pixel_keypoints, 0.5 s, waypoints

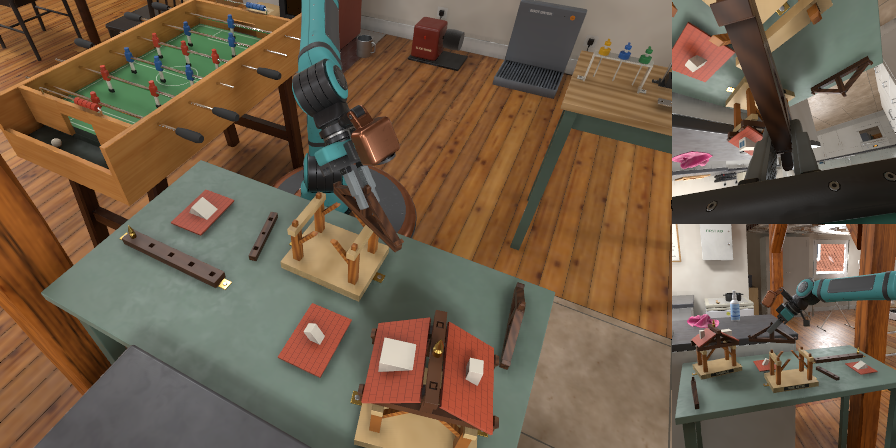R 60 -45 863, 40 91 10, 83 -40 39, 16. Camera 825, 0 -70 -71

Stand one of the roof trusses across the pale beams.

R452392495488470516494462514
